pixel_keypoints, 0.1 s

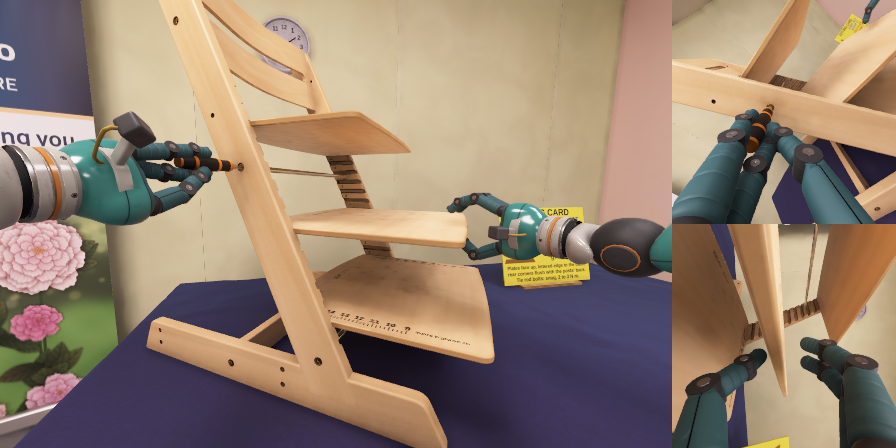R 235 -3 533, -51 -13 85, 2 -99 -14, 37, tips 0 -28 145, 12 26 147, -12 26 146. L -176 -58 368, 38 -16 91, 55 83 -8, 0, tips 0 -12 147, 12 -38 157, -12 -13 157. Base. Head -4 8. Camera 362, 0 -99 -13

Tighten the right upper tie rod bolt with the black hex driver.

R692513490622517491624478493t500500500i500500500m500500500 L268438514373443510366425510t500468470i500568479m500480501
